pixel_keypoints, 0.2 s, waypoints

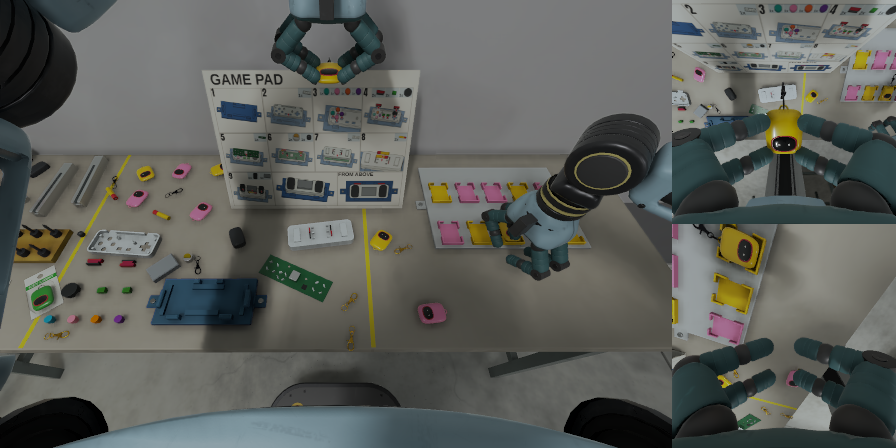R 296 48 495, 0 55 83, 39 77 -51, 17, tips 19 -17 109, 19 17 109, -19 17 109, -19 -16 109. L -9 -194 392, 0 56 83, 100 0 0, 22, tips 19 19 109, 19 -20 109, -19 -18 107, -19 19 107. Base. Head 0 56. Camera 1320, 0 -56 -83

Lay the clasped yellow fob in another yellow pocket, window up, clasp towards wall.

R715478501663525503680555497t500500500i500500500m500500500r500500500 L492129501504287500484287500t500491495i500513491m500513491r500488492 B535393500 E495497
